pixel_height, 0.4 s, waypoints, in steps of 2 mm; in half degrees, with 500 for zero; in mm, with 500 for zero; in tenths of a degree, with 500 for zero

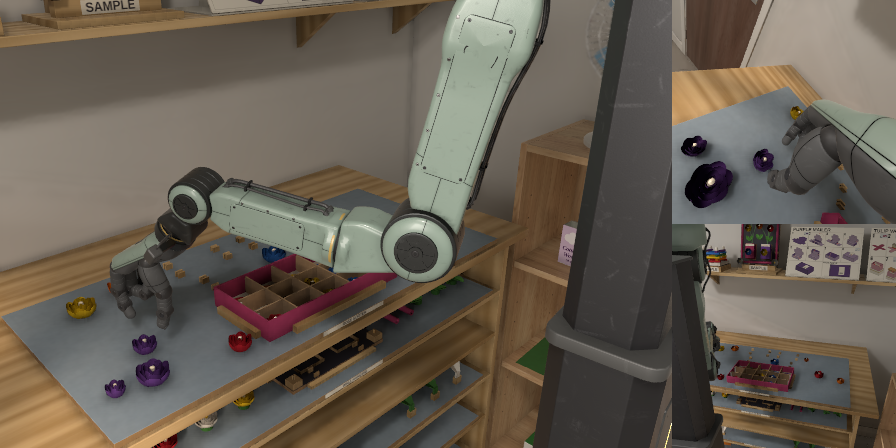R -325 579 919, 0 100 0, -90 1 45, 32, tips 19 21 149, 20 91 150, 8 52 90, -13 49 79. Base. Camera 1506, 0 41 91, 100 0 0

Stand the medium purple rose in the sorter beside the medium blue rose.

R143338443500500500499t500500500i500500500m499500500r500500500 B500500500
